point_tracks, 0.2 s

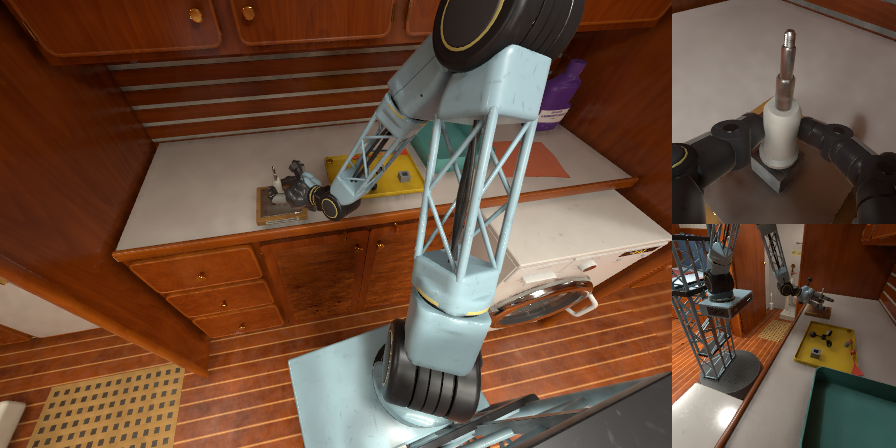R -187 -126 876, -71 -24 66, 64 -61 47, 21, tips 0 -26 175, 30 95 176, 0 18 177, -30 95 176. Base. Camera 1592, 0 -64 -77
0: (301.5, 191.0, 0.797)
1: (274.0, 188.3, 0.866)
2: (283.1, 181.7, 0.886)
3: (0.000, -0.026, 0.175)
4: (0.030, 0.095, 0.176)
5: (0.000, 0.018, 0.177)
6: (-0.030, 0.095, 0.176)
base: (0.000, 0.000, 0.000)

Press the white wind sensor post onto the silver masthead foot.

0: (301.9, 192.5, 0.802)
1: (276.3, 188.5, 0.875)
2: (282.0, 184.2, 0.887)
3: (0.000, 0.000, 0.164)
4: (0.030, 0.095, 0.177)
5: (0.000, -0.018, 0.158)
